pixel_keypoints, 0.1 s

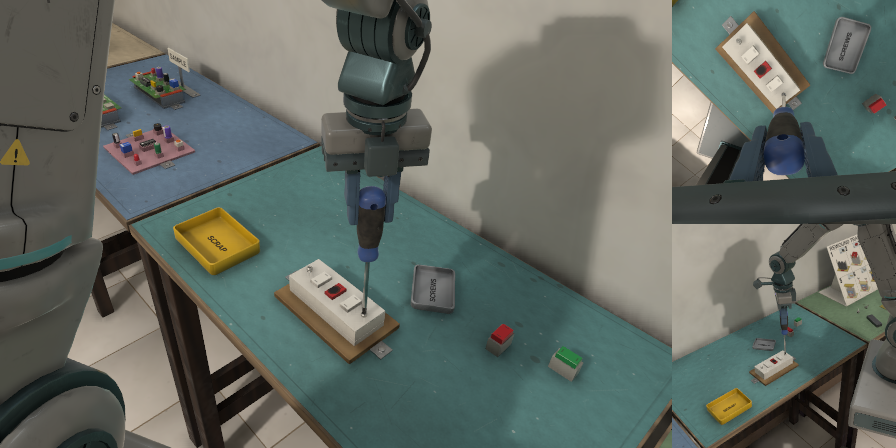R 41 -15 634, -1 79 61, 99 -7 11, 31. Base. Camera 589, 2 -79 -61

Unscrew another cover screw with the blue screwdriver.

R538345501516485499549478503 B500500500
